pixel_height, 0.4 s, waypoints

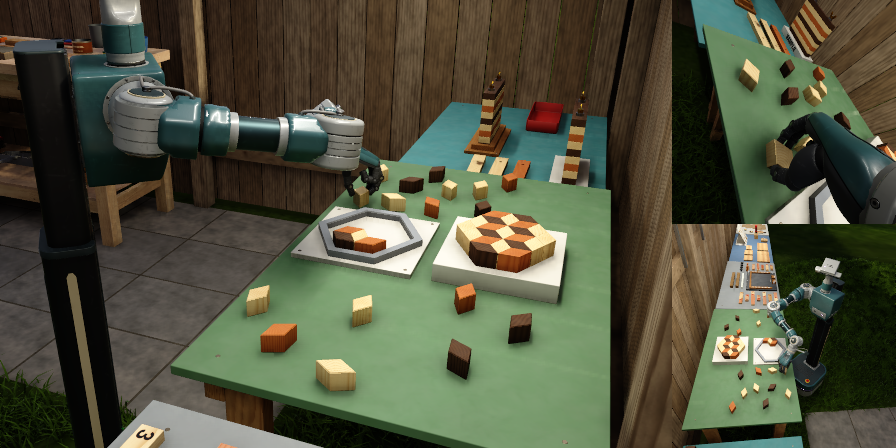R 70 614 1564, 0 100 0, 92 0 39, 31, tips 15 24 124, 24 71 125, 6 70 125, -10 40 66, -21 39 59. Base. Camera 650, 1 41 91, 100 -1 0

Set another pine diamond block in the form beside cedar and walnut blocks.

R359175075500501499484t501511497i500494499m500494498r500500495l501500496 B500500500
